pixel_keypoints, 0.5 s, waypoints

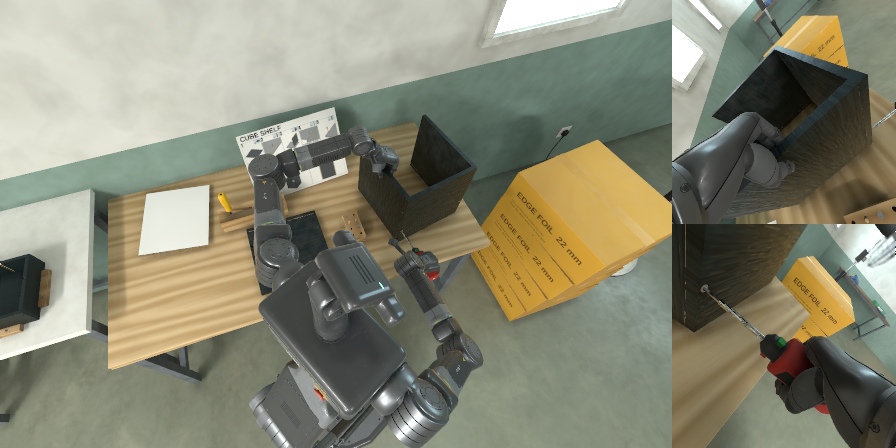R 323 167 1331, 6 51 86, 85 -48 23, 0, tips 17 39 119, 19 52 122, 5 43 119, -12 46 120, -29 61 109. L 180 -179 1276, 1 50 86, -94 29 -15, 8, tips 13 -31 124, 20 -55 125, 2 -53 124, -12 -51 121, -27 -51 108. Base. Camera 2033, -2 -51 -86

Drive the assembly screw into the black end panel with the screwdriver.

R589542500581565499585561499t503528486i500480491m500500499r500498499l502497499 L554394500548429500552427499t508453473i499527485m503511494r501505498l500500500 B500500500
